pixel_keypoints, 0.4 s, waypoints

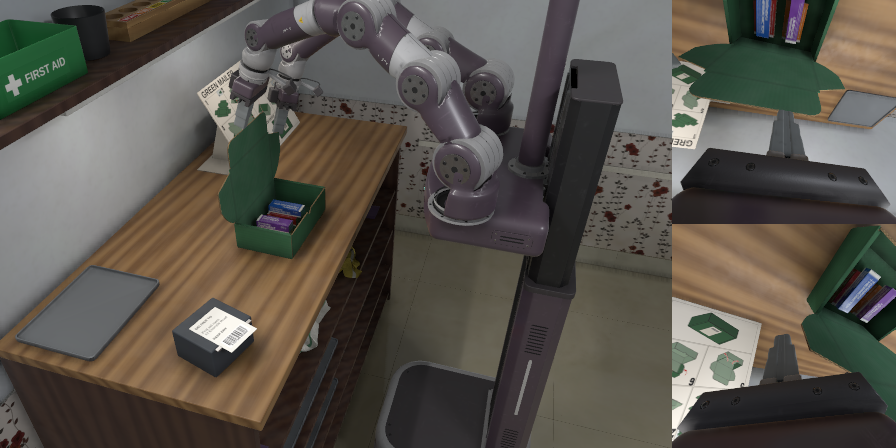R -165 -272 1641, -25 86 44, 30 50 -81, 0. L -226 -245 1370, -32 71 63, -33 54 -77, 0. Base. Camera 908, -1 -82 -57

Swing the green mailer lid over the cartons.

R450297500441354502442360498 L420300511407365511410360510 B500500500
